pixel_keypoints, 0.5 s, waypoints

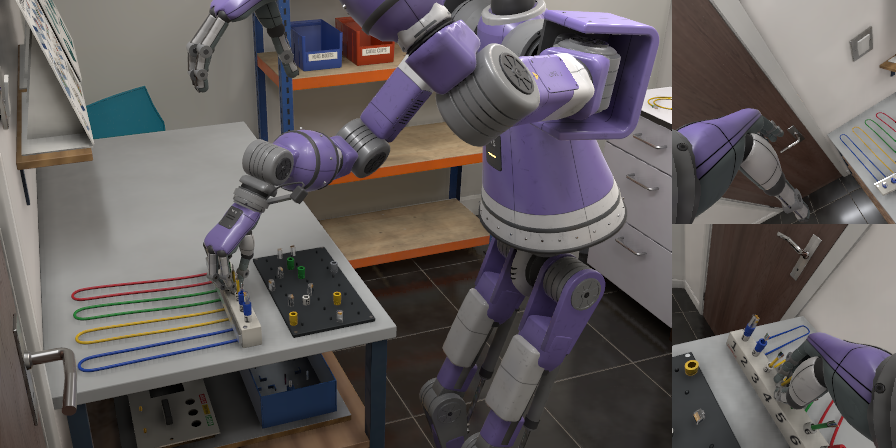R -179 105 1415, 1 90 45, -70 33 -64, 4, tips 15 37 124, 24 56 125, 6 56 125, -10 43 56. L -111 -186 990, 1 89 45, 94 -16 31, 96, tips 15 12 123, 21 -106 124, 4 -106 125, -13 -107 122. Base. Camera 773, -1 -89 -45

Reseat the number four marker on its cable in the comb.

R392462486405550489389561484t500495500i500507500m500506500r500499505 L404133500 B500500500
